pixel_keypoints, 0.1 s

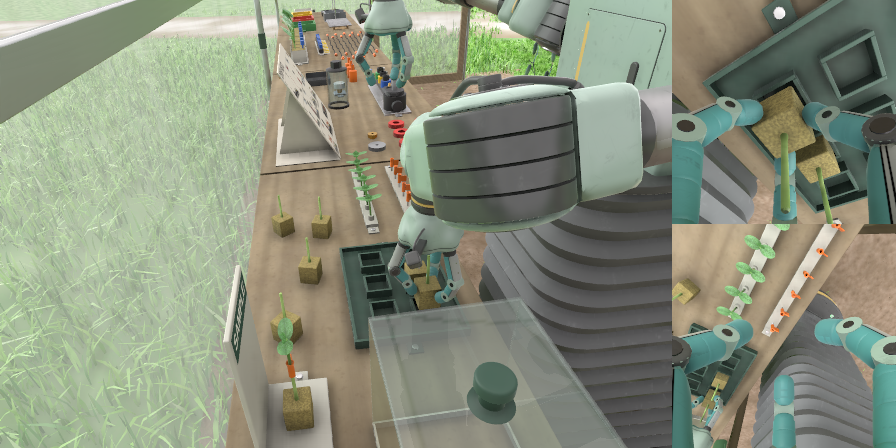R 112 -311 933, 7 84 53, 99 -11 4, 54, tips 0 -35 146, 30 18 147, -30 18 147. L 148 99 707, 7 84 54, -99 11 -4, 36, tips 0 24 146, 24 -13 146, -24 -13 146. Base. Camera 539, -7 -84 -54

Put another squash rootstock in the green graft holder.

R551189500535283500566278500t500500500i500500499m500500499 L592504510577599509602594508t500497498i491503497m510502497 B500500500
